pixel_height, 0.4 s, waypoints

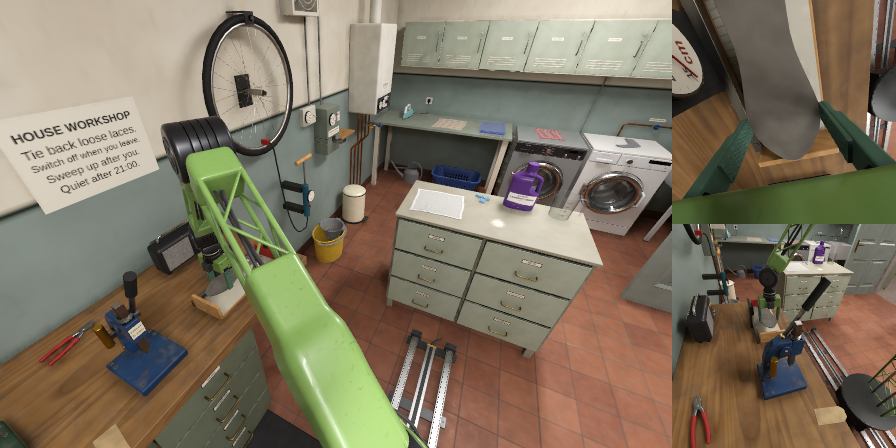R -457 833 810, 0 100 0, 89 0 -45, 88. Camera 924, 0 56 83, 100 0 0

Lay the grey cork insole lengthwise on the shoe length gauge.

R222289051500500500490
